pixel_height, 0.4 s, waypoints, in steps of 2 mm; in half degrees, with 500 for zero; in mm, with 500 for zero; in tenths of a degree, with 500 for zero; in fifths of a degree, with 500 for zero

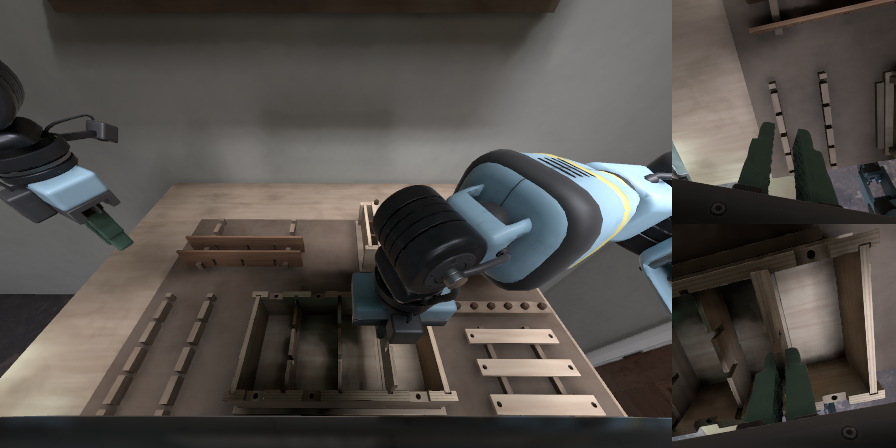R 76 353 128, 0 100 0, 100 0 -1, 5. L -343 262 231, 0 100 0, 91 0 -42, 18. Base. Head 0 45. Camera 1369, 0 71 71, 100 0 0

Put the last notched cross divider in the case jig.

R381338485500499500495 L115237554 B500500500 E501500
